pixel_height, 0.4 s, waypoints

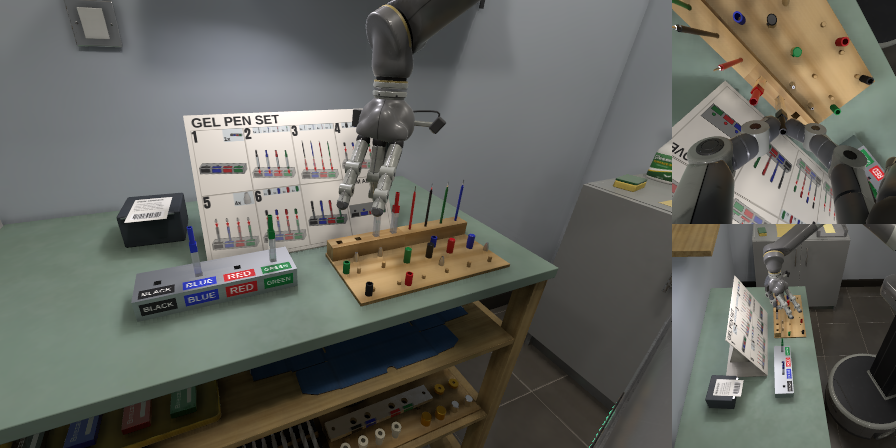R 92 250 625, -2 100 -6, -38 -6 -92, 2, tips 0 -15 176, 30 125 157, 0 10 177, -30 125 157. Camera 389, 1 46 89, 100 -3 0

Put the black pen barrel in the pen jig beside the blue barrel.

R373171176500500500498t500513494i500500500m500482492r500501501
